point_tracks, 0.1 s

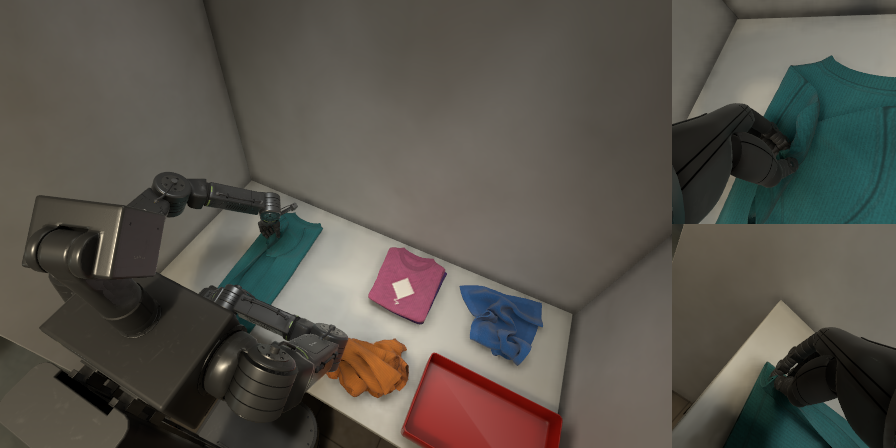R -400 267 1126, -14 55 83, -86 -48 18, 0, tips 13 42 101, 19 48 106, 2 47 105, -10 41 103, -23 43 92. L -214 40 1296, 20 80 57, 53 40 -75, 0, tips 14 -35 103, 18 -49 105, 4 -47 105, -11 -43 103, -24 -45 91. Base. Camera 1069, -1 -62 -78
0: (202.1, 292.7, 1.027)
1: (211.0, 309.0, 1.124)
2: (206.0, 305.7, 1.128)
3: (0.013, 0.042, 0.101)
4: (0.019, 0.048, 0.106)
5: (0.002, 0.047, 0.105)
6: (-0.010, 0.041, 0.103)
7: (-0.023, 0.043, 0.092)
10: (266.0, 206.8, 1.229)
11: (277.3, 235.2, 1.289)
12: (275.1, 232.9, 1.304)
13: (0.014, -0.035, 0.103)
14: (0.018, -0.049, 0.105)
15: (0.004, -0.047, 0.105)
16: (-0.011, -0.043, 0.103)
17: (-0.024, -0.045, 0.091)
base: (0.000, 0.000, 0.000)

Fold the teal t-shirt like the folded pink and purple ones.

0: (203.0, 293.1, 1.028)
1: (211.9, 309.4, 1.125)
2: (206.9, 306.0, 1.129)
3: (0.018, 0.066, 0.085)
4: (0.016, 0.028, 0.096)
5: (0.004, 0.037, 0.100)
6: (-0.010, 0.041, 0.102)
10: (269.3, 208.9, 1.221)
11: (279.7, 236.7, 1.287)
12: (277.4, 234.1, 1.301)
13: (0.015, -0.045, 0.099)
14: (0.017, -0.040, 0.102)
15: (0.004, -0.045, 0.104)
